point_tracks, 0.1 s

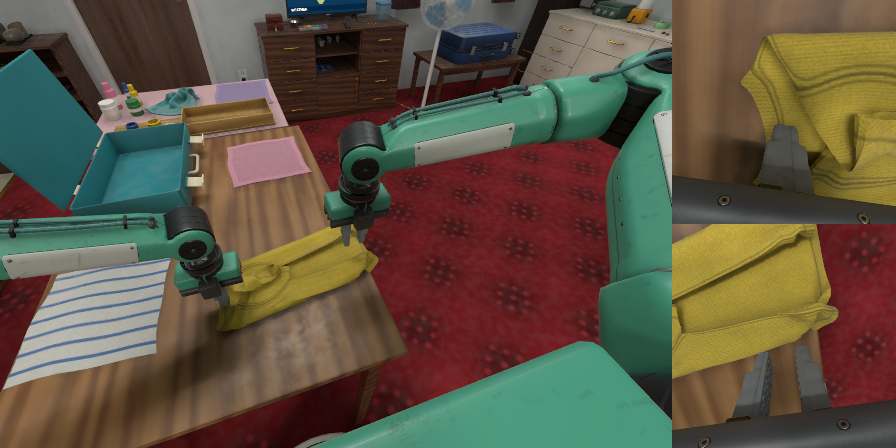R 36 28 591, -2 65 76, 95 -22 21, 21. L -241 162 617, 0 70 71, 95 -21 21, 0. Base. Head -18 46. Camera 569, 0 -70 -72
0: (356.9, 194.2, 0.500)
1: (342.9, 239.0, 0.587)
2: (361.6, 234.5, 0.595)
10: (205.1, 264.8, 0.532)
11: (227.6, 297.2, 0.619)
12: (218.0, 299.7, 0.615)
base: (0.000, 0.000, 0.000)
head: (-0.310, 0.797)

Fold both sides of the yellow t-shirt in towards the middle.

0: (356.8, 194.2, 0.500)
1: (342.8, 239.0, 0.587)
2: (361.5, 234.4, 0.596)
10: (199.5, 265.5, 0.533)
11: (224.6, 297.2, 0.621)
12: (211.2, 300.6, 0.615)
